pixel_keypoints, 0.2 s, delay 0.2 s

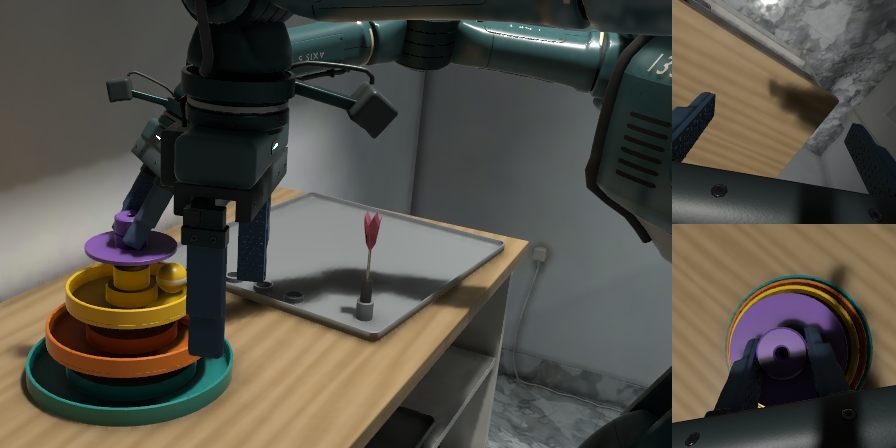R -231 6 939, -50 86 5, -48 -32 82, 35. L -70 49 562, -7 94 33, -13 32 -94, 110. Base. Camera 511, 7 -94 -33

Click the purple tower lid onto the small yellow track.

R347399509297541524292532494 L401346500 B500500500
